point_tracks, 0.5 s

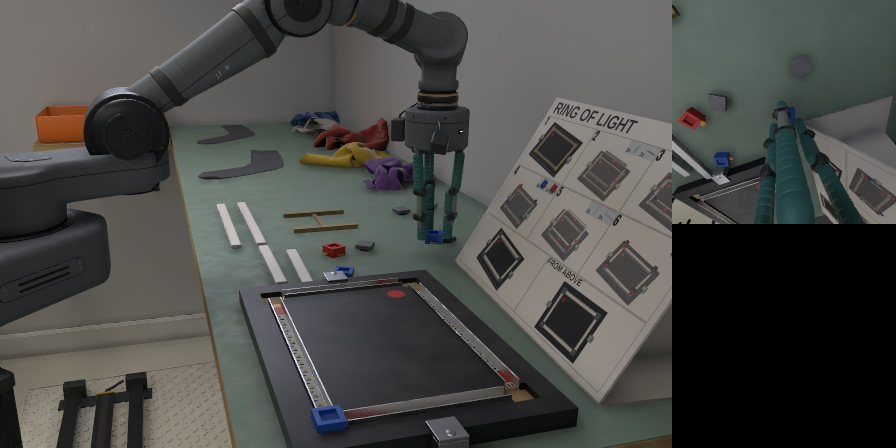R 160 8 1089, 1 95 30, 79 -19 58, 33. Base. Camera 381, 0 -95 -30
0: (434.5, 156.3, 1.053)
1: (420.3, 230.7, 1.073)
2: (442.9, 224.6, 1.104)
base: (0.000, 0.000, 0.000)

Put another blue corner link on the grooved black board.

0: (448.5, 147.6, 0.948)
1: (433.3, 228.9, 0.975)
2: (458.5, 225.1, 0.991)
